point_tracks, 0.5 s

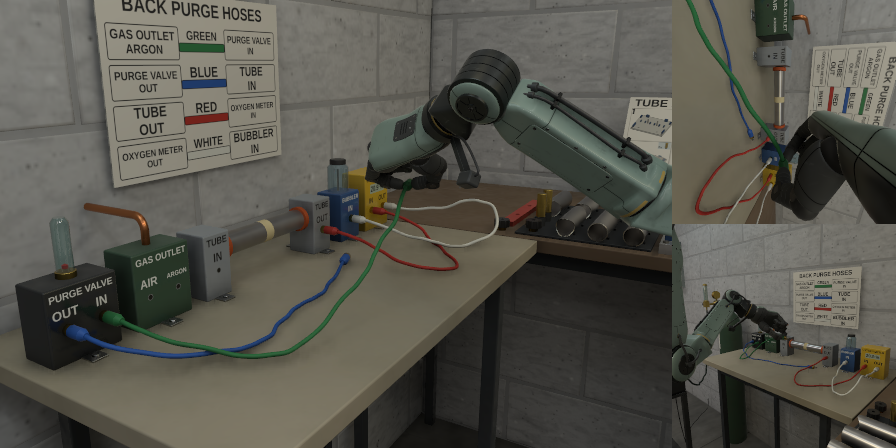R 115 -62 954, 25 41 88, -95 -7 30, 3, tips 22 40 129, 24 69 131, 8 54 76, -14 52 68. Base. Camera 1207, -1 -97 -25
0: (394.9, 144.8, 0.849)
1: (414.2, 184.5, 0.951)
2: (400.2, 183.9, 0.958)
3: (0.022, 0.040, 0.129)
4: (0.024, 0.069, 0.131)
5: (0.008, 0.054, 0.076)
6: (-0.014, 0.052, 0.068)
base: (0.000, 0.000, 0.000)

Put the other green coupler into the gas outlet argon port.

0: (358.1, 103.4, 0.790)
1: (360.6, 149.9, 0.901)
2: (347.3, 150.1, 0.900)
3: (0.024, 0.054, 0.123)
4: (0.027, 0.056, 0.124)
